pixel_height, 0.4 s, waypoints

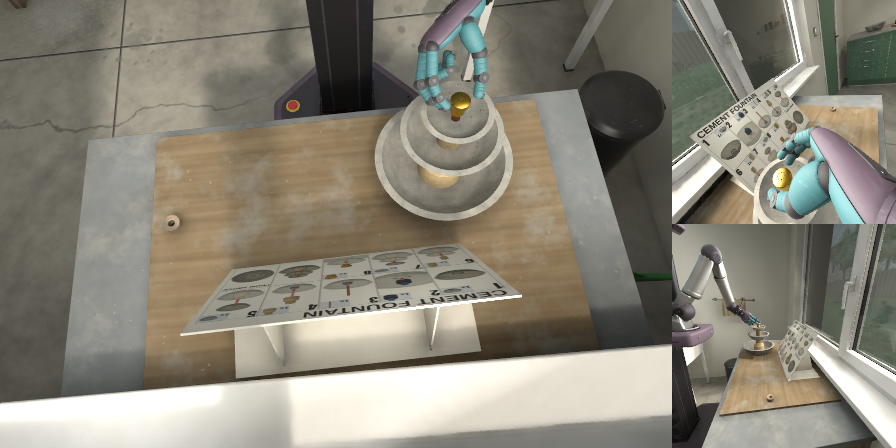R 144 610 418, 25 60 -76, -95 0 -32, 40, tips 15 20 124, 23 75 125, 6 74 125, -10 41 65, -22 39 59. Base. Camera 871, -6 94 34, 100 6 0

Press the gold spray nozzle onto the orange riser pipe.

R463085284522501508487t500506500i500494500m500494500r500500500l500500501 B500500500
